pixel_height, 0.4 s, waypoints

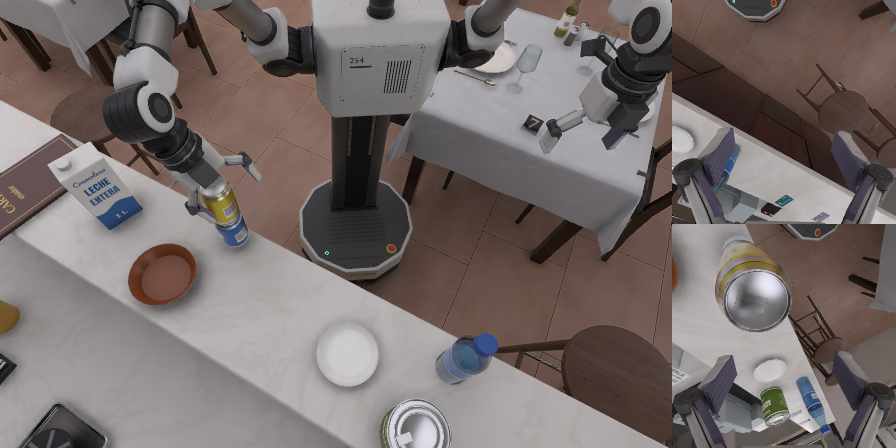R -175 592 386, 39 92 -1, 72 -29 63, 96. L 400 504 433, 0 100 0, 100 0 8, 96. Camera 818, 1 87 49, 100 -1 0

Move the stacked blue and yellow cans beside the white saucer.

R205188230482461472500 L574146313
